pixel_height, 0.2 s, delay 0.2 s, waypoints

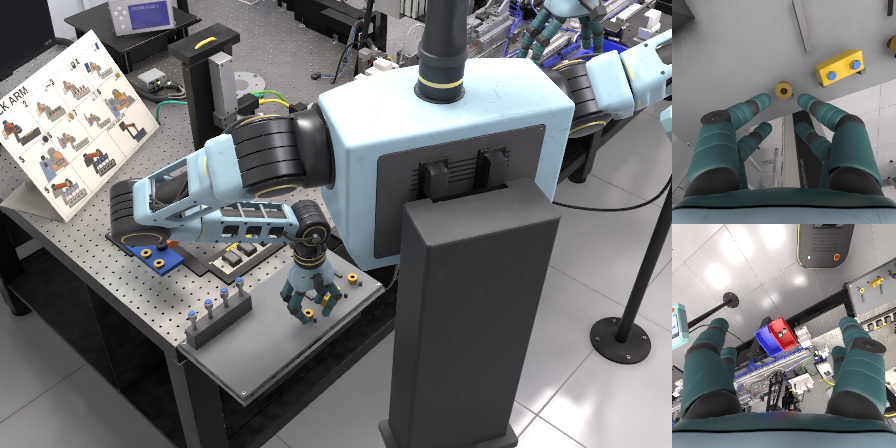R 397 684 1222, 0 100 0, -95 0 -30, 112, tips 19 -66 131, 19 66 131, -19 66 131, -19 -66 131. L -54 1128 1015, 0 100 0, 91 0 42, 26, tips 19 22 131, 19 -21 131, -19 -22 131, -19 22 131. Base. Camera 1180, 0 67 75, 100 0 0

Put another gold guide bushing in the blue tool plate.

R560052496 L311317021500500500501t500500500i500499500m500500499r500500499 B500500500
